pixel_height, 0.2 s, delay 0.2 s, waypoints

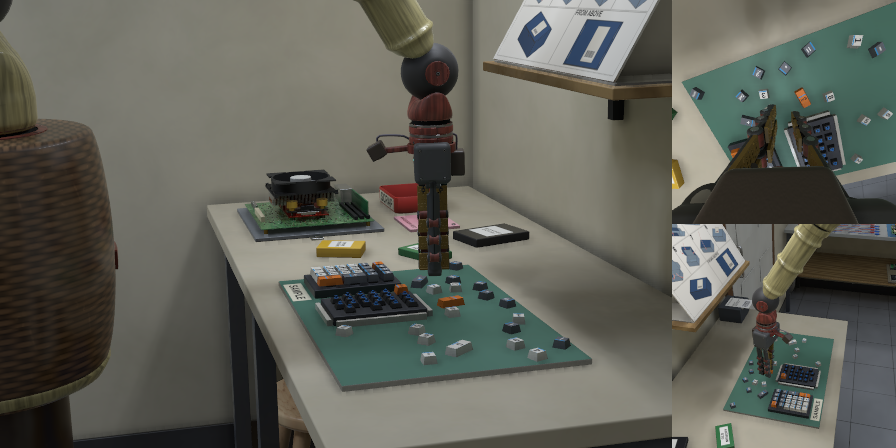R 133 415 1546, 1 100 0, -6 0 -100, 24. Base. Camera 483, -1 23 97, 100 3 0

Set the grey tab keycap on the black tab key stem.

R477259056503555497500 B501500500
